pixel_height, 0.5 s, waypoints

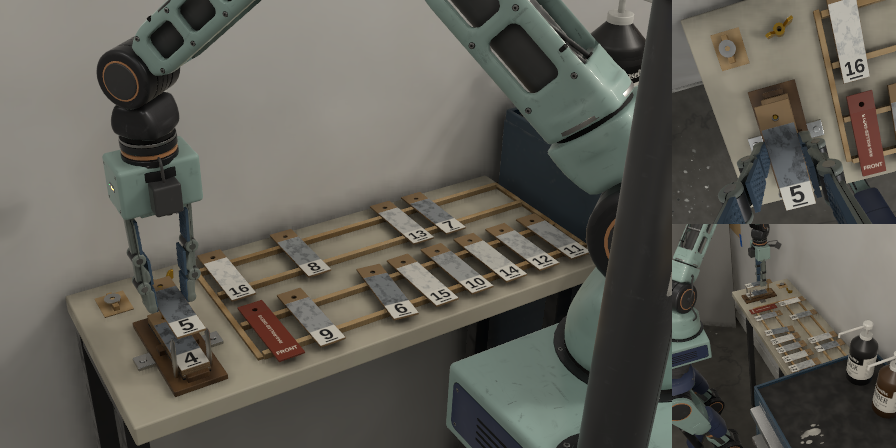R -210 647 930, 1 100 0, 88 -1 48, 35. Base. Camera 738, 0 51 86, 100 1 0

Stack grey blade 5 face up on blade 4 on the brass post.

R168295078500500500491 B500500500
